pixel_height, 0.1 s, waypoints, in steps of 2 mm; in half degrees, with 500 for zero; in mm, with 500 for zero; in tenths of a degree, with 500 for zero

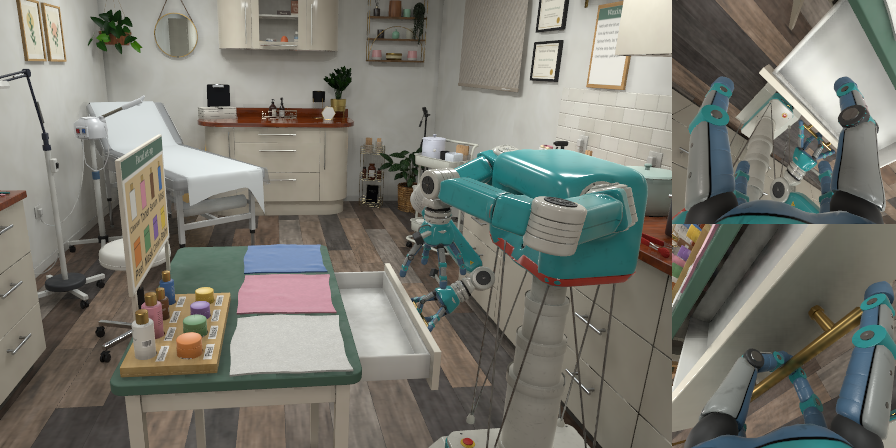R 249 687 1373, -85 51 -11, 50 86 5, 0, tips 0 -1 119, 94 0 110, 0 6 122, -93 0 111. L 239 461 1152, 0 100 1, -99 0 -13, 126, tips 0 73 123, 73 0 123, 0 -73 123, -73 0 123. Base. Camera 1426, 1 29 96, 100 -2 0

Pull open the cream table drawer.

R417314370501501500500t500515488i496500503m500471474r508500506 L432271482500501500500 B492500500
